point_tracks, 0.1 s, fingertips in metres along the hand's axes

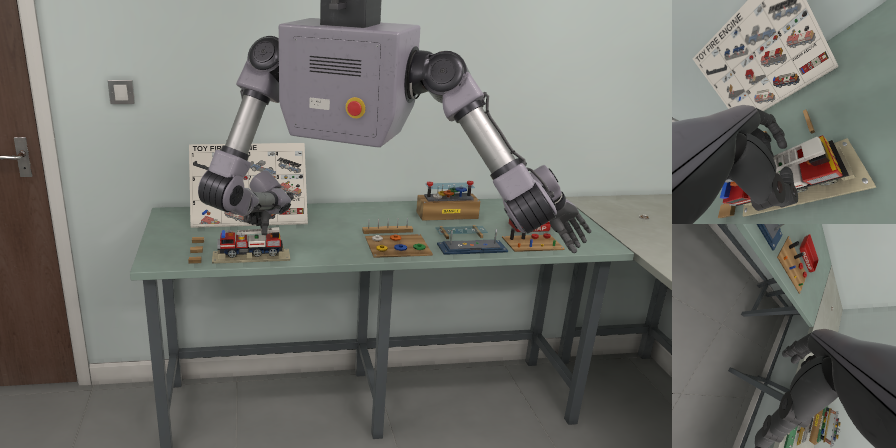R 652 63 1794, 46 88 -11, 34 -6 94, 96, tips 15 -12 123, 26 105 124, 5 106 125, -16 106 122, -40 102 103. L -238 27 2100, -3 92 38, 36 37 -86, 15, tips 15 -25 108, 23 -67 109, 5 -44 71, -11 -41 63, -27 -38 57. Base. Camera 934, 2 -92 -39
0: (551.0, 207.5, 1.808)
1: (572.4, 248.0, 1.740)
2: (572.5, 244.0, 1.849)
3 thumb: (0.015, -0.012, 0.123)
4 index: (0.026, 0.105, 0.124)
5 middle: (0.005, 0.106, 0.125)
6 ring: (-0.016, 0.106, 0.122)
7 little: (-0.040, 0.102, 0.103)
10: (260.2, 196.3, 2.054)
11: (262.3, 233.4, 2.085)
12: (259.5, 229.3, 2.115)
13 thumb: (0.015, -0.025, 0.108)
14 index: (0.023, -0.067, 0.109)
15 middle: (0.005, -0.044, 0.071)
16 ring: (-0.011, -0.041, 0.063)
17 little: (-0.027, -0.038, 0.057)
base: (0.000, 0.000, 0.000)

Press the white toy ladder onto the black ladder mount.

10: (260.2, 195.7, 2.053)
11: (262.3, 232.8, 2.084)
12: (259.5, 228.8, 2.114)
14 index: (0.022, -0.067, 0.109)
15 middle: (0.005, -0.044, 0.073)
16 ring: (-0.012, -0.040, 0.066)
17 little: (-0.027, -0.038, 0.058)
